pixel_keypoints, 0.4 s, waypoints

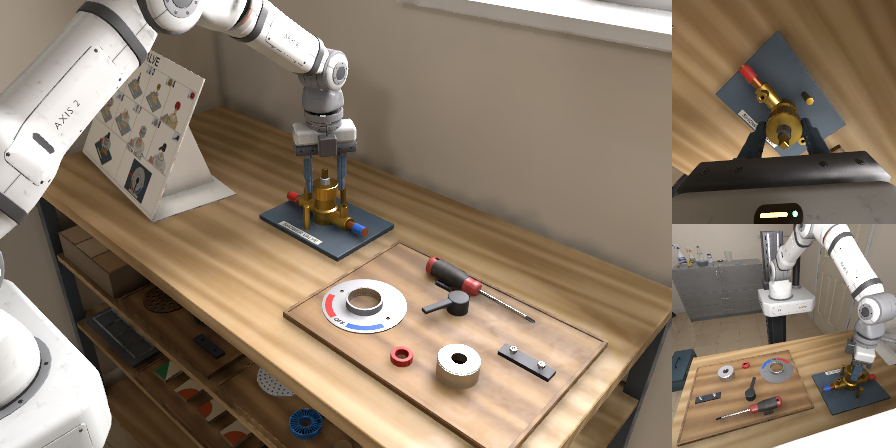R -21 -76 1181, 1 85 52, 98 -10 15, 49. Base. Camera 639, -1 -85 -52

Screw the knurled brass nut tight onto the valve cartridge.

R487353499474435512503443487 B500500500
